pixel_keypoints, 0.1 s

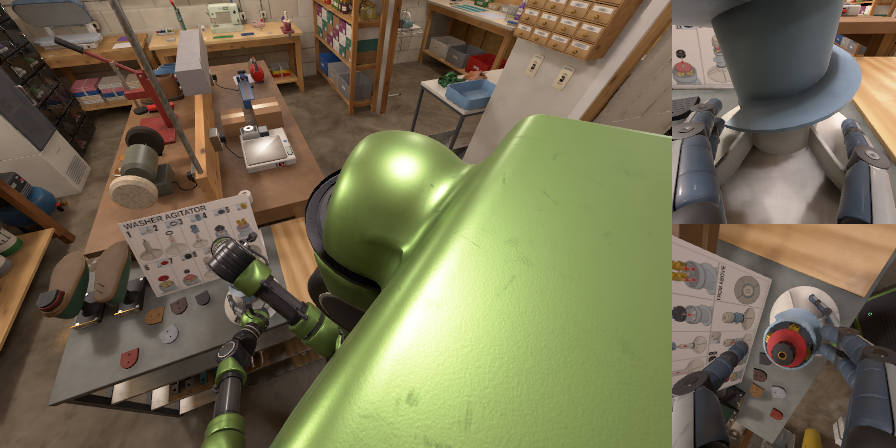R -289 122 774, -6 39 92, 72 66 -23, 79, tips 0 -49 146, 12 48 147, -12 47 147. L -304 256 921, -35 -50 79, 94 -19 29, 126, tips 0 75 146, 12 -74 147, -12 -74 146. Base. Head -66 50. Camera 909, 0 -64 -76

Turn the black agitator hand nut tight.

R396556491394546490419582506t500501500i500500500m500500500 L419645502435597499397613504t500498501m500505502 B500500500
